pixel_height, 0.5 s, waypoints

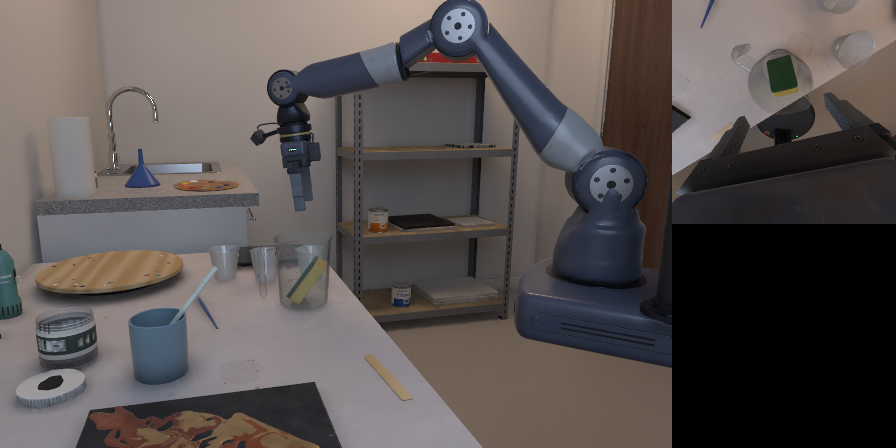R -67 168 1064, 12 99 -1, 8 0 100, 110. Camera 390, 0 20 98, 100 1 0

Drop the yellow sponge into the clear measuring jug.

done
